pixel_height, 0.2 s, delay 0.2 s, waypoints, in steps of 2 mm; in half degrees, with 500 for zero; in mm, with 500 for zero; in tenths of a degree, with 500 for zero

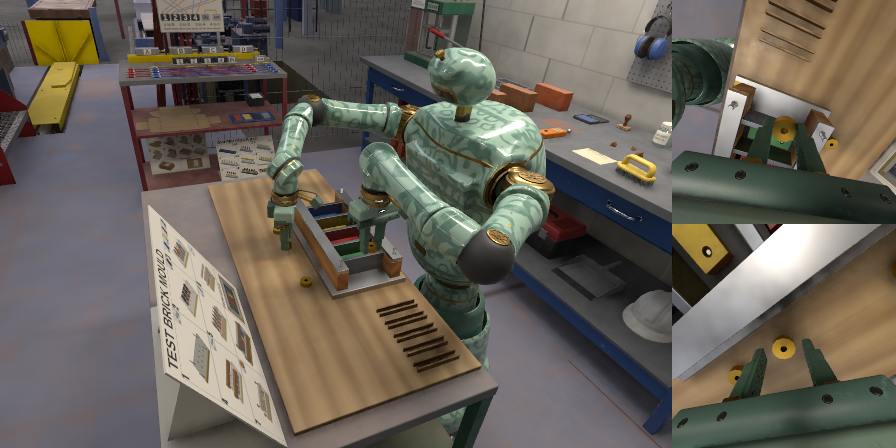R -101 663 938, 0 100 0, 0 0 -100, 47. L 110 569 796, 0 100 -1, -86 0 -52, 27. Base. Camera 1564, 3 54 84, 100 -5 0

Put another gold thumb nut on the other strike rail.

R285243443500500500500 L370245498500500500490 B500500500
